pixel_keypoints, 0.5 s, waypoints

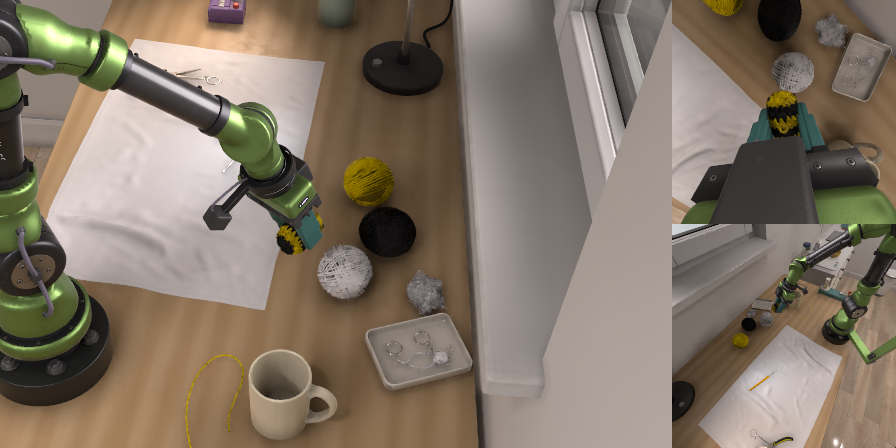R -49 7 1262, 24 53 82, 73 45 -51, 36. Camera 1061, 5 -69 -72

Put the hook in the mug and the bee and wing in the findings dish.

R513508476525560478546598476
